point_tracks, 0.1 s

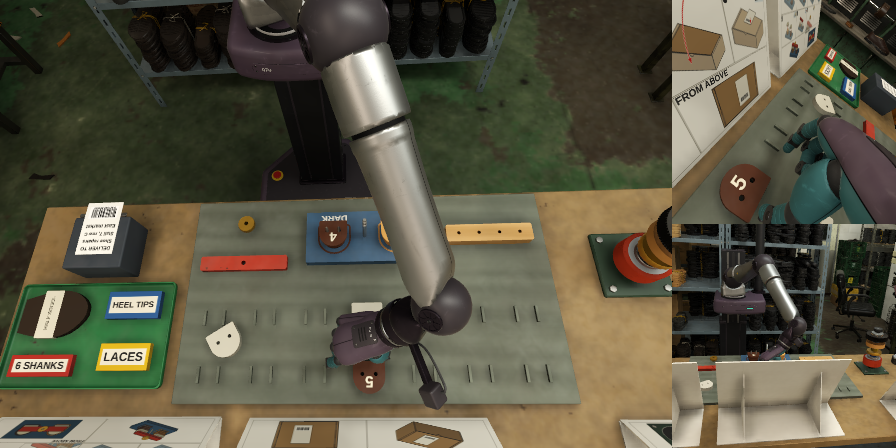R 37 235 676, 6 50 86, -99 12 0, 44, tips 15 6 124, 15 87 125, 6 43 74, -10 40 66, -22 39 59. Base. Camera 1634, -7 -39 -92
0: (355.1, 343.0, 0.572)
1: (374.5, 357.4, 0.676)
2: (337.9, 362.1, 0.675)
3: (0.015, 0.006, 0.124)
4: (0.015, 0.087, 0.125)
5: (0.006, 0.043, 0.074)
6: (-0.010, 0.040, 0.066)
7: (-0.022, 0.039, 0.059)
base: (0.000, 0.000, 0.000)

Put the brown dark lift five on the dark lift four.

0: (367.4, 356.9, 0.579)
1: (385.4, 370.1, 0.681)
2: (348.9, 375.0, 0.681)
3: (0.015, 0.007, 0.124)
6: (-0.010, 0.041, 0.066)
7: (-0.021, 0.040, 0.059)
